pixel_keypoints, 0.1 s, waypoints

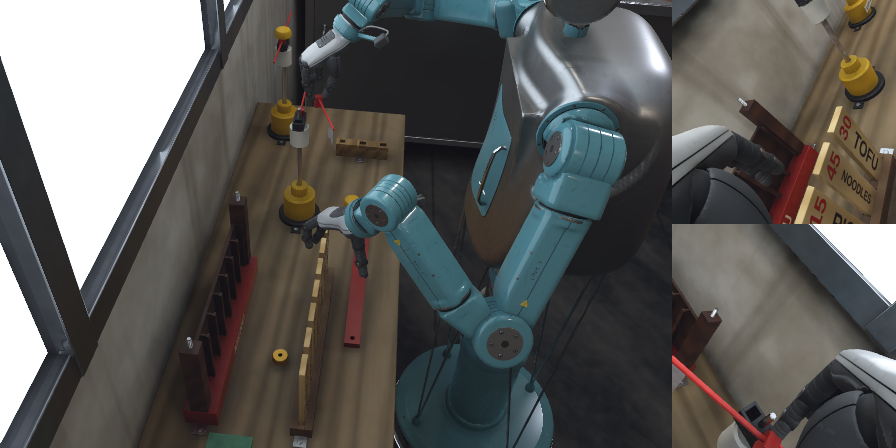R -37 -274 1385, -5 76 65, -97 13 -22, 3, tips 16 34 124, 16 60 125, 7 45 63. L 3 56 1177, -4 74 67, 76 46 -46, 96, tips 15 12 123, 21 -106 124, 4 -106 125. Base. Camera 1065, 4 -74 -68

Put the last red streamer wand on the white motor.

R469228482472310481463309485t501512496i502488496m500500500 L504470500526569500477522500 B500500499
